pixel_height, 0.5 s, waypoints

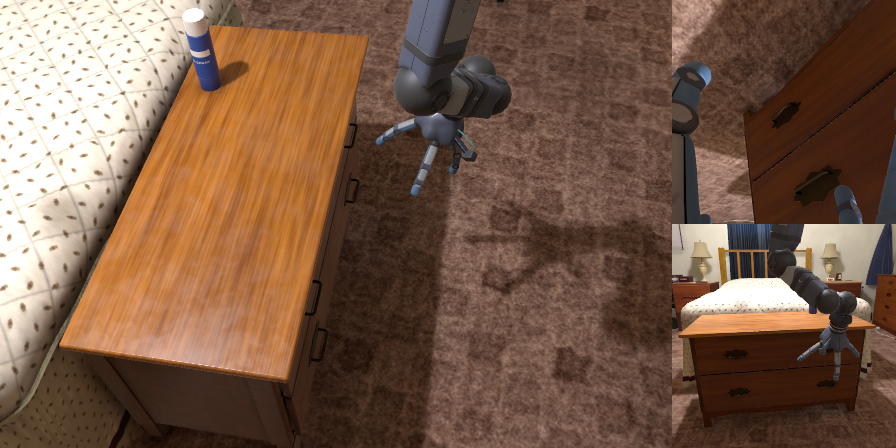R 125 1054 982, -38 92 7, -91 -38 16, 150, tips 0 -86 147, 115 0 129, 0 87 147, -114 0 129. Base. Camera 1158, -4 80 60, 100 5 0

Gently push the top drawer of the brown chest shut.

done
